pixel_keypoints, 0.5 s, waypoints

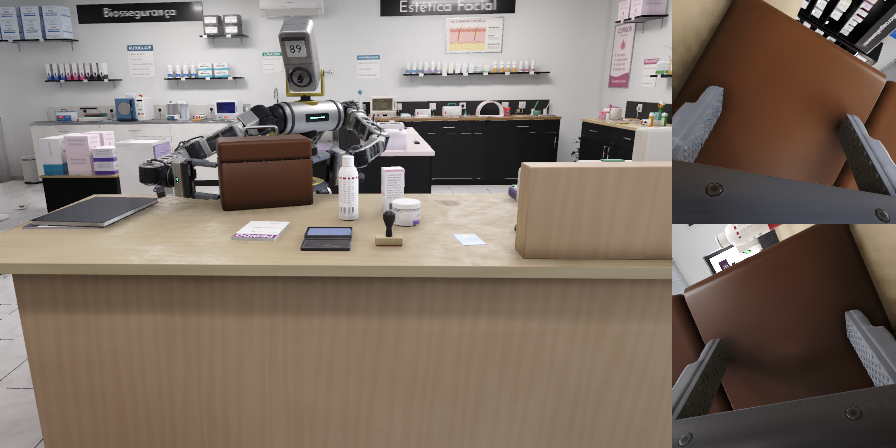R -362 -128 1552, 98 12 -16, -4 89 45, 91. L -72 -153 1628, -71 33 -62, 6 -85 -53, 90. Camera 1305, -2 -97 -26

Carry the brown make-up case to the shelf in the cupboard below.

R344421498381400498383455501 L498405496471393495470445499
